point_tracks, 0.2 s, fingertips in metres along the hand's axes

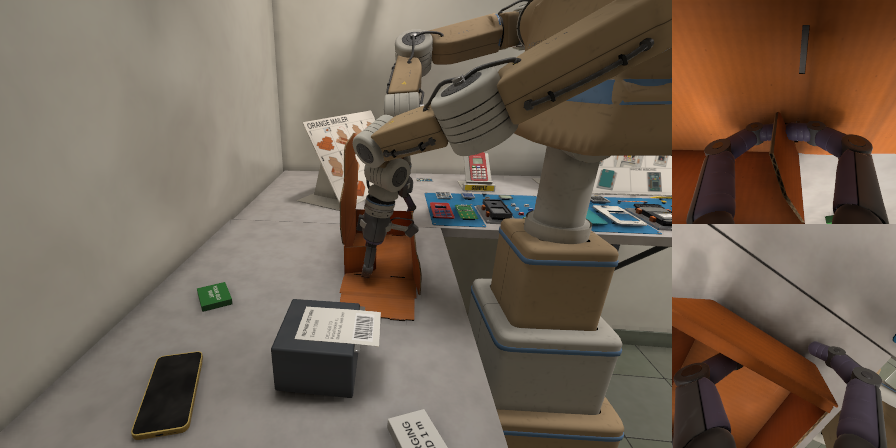R 148 3 1005, -4 86 52, 92 -17 35, 56, tips 0 -38 142, 0 34 142. L 64 108 826, -15 89 42, -11 41 -91, 0, tips 0 8 127, 0 -6 128. Base. Camera 412, -1 -93 -38
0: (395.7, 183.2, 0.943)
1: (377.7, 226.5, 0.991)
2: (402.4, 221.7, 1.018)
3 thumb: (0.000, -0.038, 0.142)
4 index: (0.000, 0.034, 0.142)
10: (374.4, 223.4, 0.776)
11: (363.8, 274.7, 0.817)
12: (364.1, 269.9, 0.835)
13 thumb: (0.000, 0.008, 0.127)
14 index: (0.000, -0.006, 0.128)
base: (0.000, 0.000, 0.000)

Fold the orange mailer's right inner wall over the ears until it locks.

0: (394.3, 184.2, 0.944)
1: (382.6, 226.2, 0.999)
2: (394.3, 223.5, 1.013)
3 thumb: (0.000, -0.020, 0.137)
4 index: (0.000, 0.011, 0.135)
10: (374.4, 226.8, 0.775)
11: (363.8, 278.0, 0.816)
12: (364.1, 273.1, 0.835)
13 thumb: (0.000, 0.002, 0.124)
14 index: (0.000, 0.008, 0.122)
